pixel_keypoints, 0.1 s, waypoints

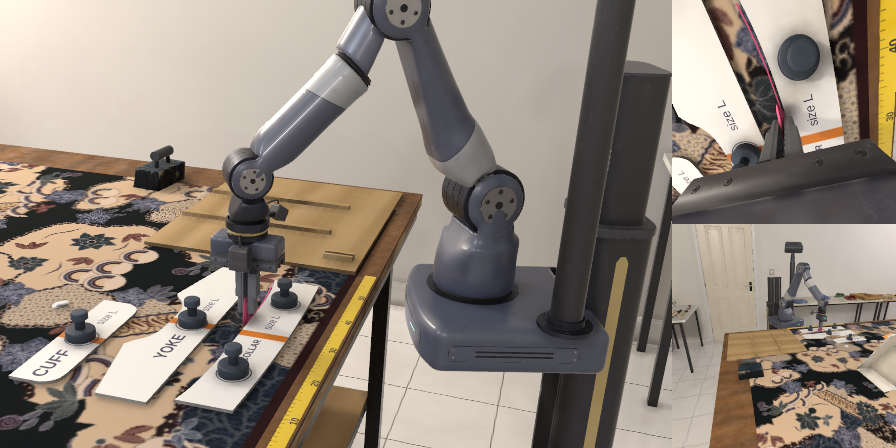R -145 132 1306, -4 94 35, 97 12 -22, 6. Base. Camera 614, 4 -94 -35

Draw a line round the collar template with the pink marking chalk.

R404530476397632475410635477 B500501500
